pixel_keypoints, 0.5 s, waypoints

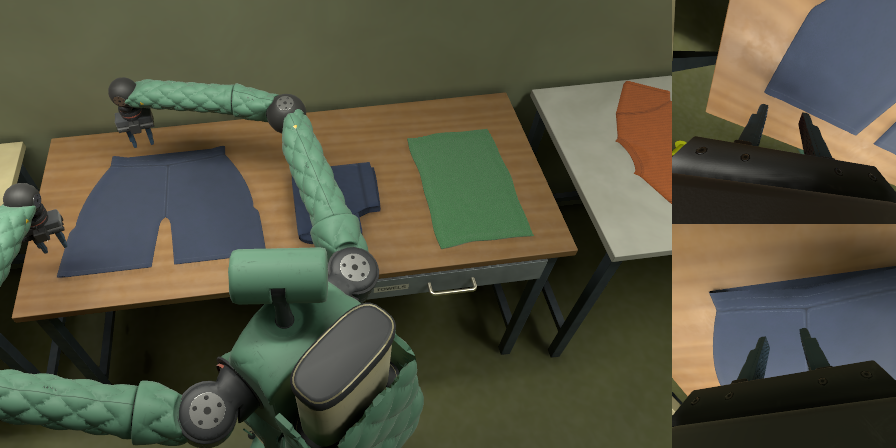R -636 -271 1967, 2 61 79, 97 -20 13, 44. L -811 62 1720, 2 60 80, 93 -31 20, 44. Base. Camera 1656, -2 -60 -80

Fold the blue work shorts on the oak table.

R269351539271391538290388536 L212516533239548530217556532
